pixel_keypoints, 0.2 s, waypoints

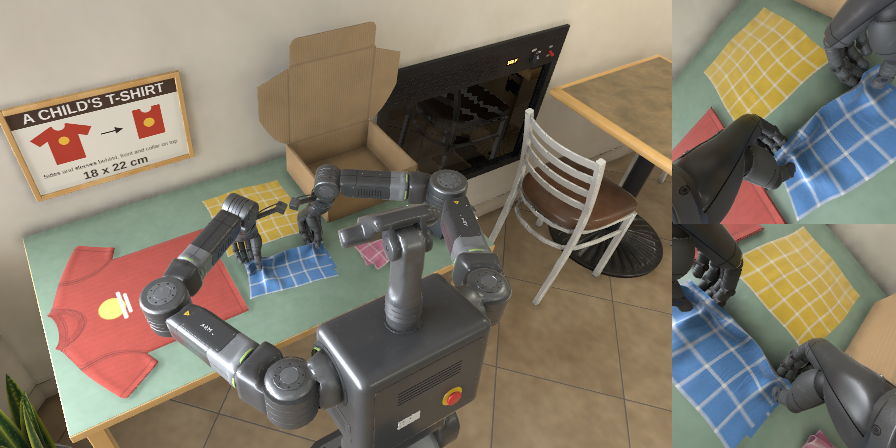R -63 53 1537, 18 91 38, -62 -20 76, 16, tips 15 31 124, 21 62 125, 4 63 125, -13 62 122, -27 65 109. L -212 108 1471, 17 91 37, 27 32 -91, 16, tips 15 -31 124, 21 -62 126, 4 -62 125, -13 -63 122, -28 -65 109. Base. Camera 1157, 4 -70 -71

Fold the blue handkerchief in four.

R468466501481527499471522503t500499500i500502500m500501500r500502500l500502500 L411496501423561499420551504t500500500i500498500m500500500r500498500l500499500 B500500500
